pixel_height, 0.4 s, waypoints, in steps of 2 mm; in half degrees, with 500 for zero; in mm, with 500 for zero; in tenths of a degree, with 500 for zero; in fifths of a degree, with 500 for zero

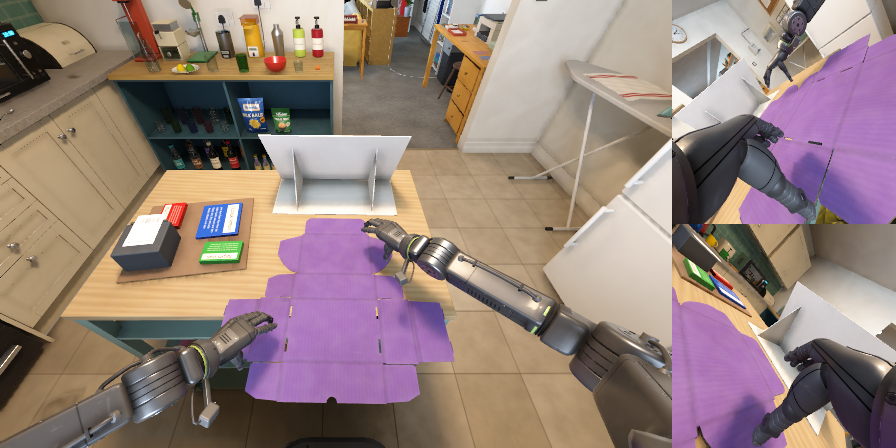R 107 566 456, -26 87 41, -56 -48 67, 81, tips 12 -11 103, 18 89 104, 3 90 105, -11 90 102, -24 88 86. L -168 583 195, 15 97 21, -58 26 -77, 81, tips 13 10 103, 18 -89 104, 3 -90 105, -11 -90 102, -24 -88 86. Base. Head 0 47. Camera 1492, 0 73 68, 100 0 0

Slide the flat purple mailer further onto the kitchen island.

R385284459488469490499t500500500i500500500r500500500l500500500 L258350453497538502500 B500500500
